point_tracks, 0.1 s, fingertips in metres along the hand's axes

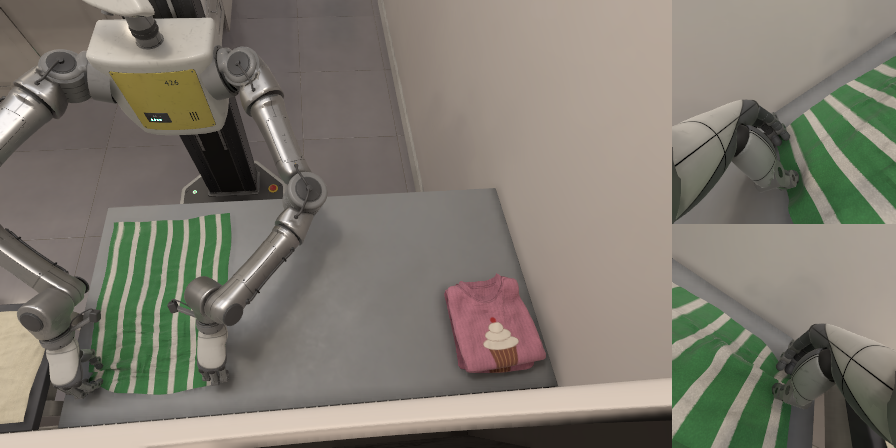R -613 383 938, 3 47 88, 7 88 -47, 22, tips 16 33 133, 24 69 135, 7 73 135, -11 68 131. L -315 357 959, -7 48 88, -10 -88 47, 49, tips 13 -17 134, 25 -82 136, 6 -82 136, -11 -83 132. Base. Camera 1844, 3 -45 -89
0: (64.0, 366.8, 0.832)
1: (97.8, 363.8, 0.948)
2: (93.9, 381.5, 0.928)
3 thumb: (0.016, 0.033, 0.133)
4 index: (0.024, 0.069, 0.135)
5 middle: (0.007, 0.073, 0.135)
6 ring: (-0.011, 0.068, 0.131)
10: (203.6, 351.7, 0.854)
11: (215.4, 345.7, 0.975)
12: (213.9, 373.4, 0.943)
13 thumb: (0.013, -0.017, 0.134)
14 index: (0.025, -0.082, 0.136)
15 middle: (0.006, -0.082, 0.136)
16 ring: (-0.011, -0.083, 0.132)
base: (0.000, 0.000, 0.000)

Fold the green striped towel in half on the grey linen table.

0: (64.8, 366.5, 0.836)
1: (98.4, 363.1, 0.952)
2: (94.3, 381.6, 0.931)
3 thumb: (0.015, 0.031, 0.134)
4 index: (0.025, 0.071, 0.135)
5 middle: (0.007, 0.074, 0.135)
6 ring: (-0.011, 0.070, 0.131)
10: (203.4, 352.5, 0.852)
11: (215.3, 345.3, 0.975)
12: (213.6, 375.4, 0.940)
13 thumb: (0.013, -0.015, 0.134)
14 index: (0.025, -0.085, 0.136)
15 middle: (0.006, -0.085, 0.136)
16 ring: (-0.011, -0.086, 0.132)
